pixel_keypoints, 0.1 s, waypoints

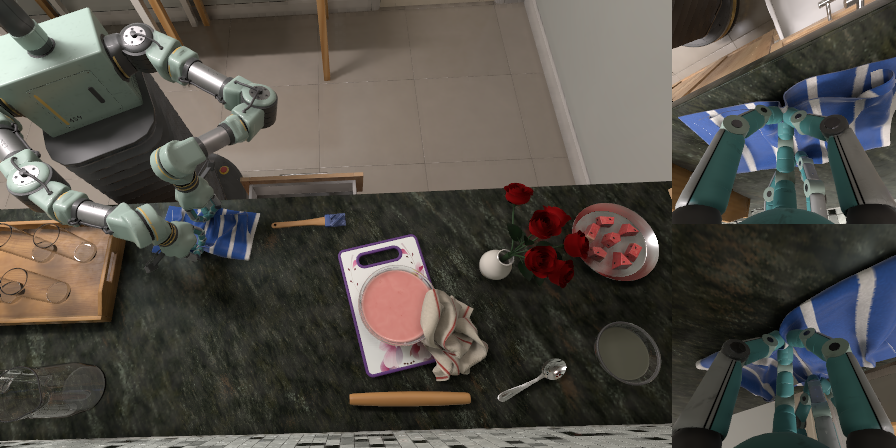R -376 63 1023, 14 25 96, -39 -88 28, 3, tips 0 -7 147, 10 6 146, -8 6 148. L -363 -28 1056, 2 48 88, 99 -12 4, 0, tips 0 7 146, 8 -4 146, -7 -2 147. Base. Camera 1899, -4 -35 -93

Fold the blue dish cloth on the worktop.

R325503452353529455350509459t500518489i479487486m523485483 L344429454371466459352470458t500477484i470518474m532515472 B500500500
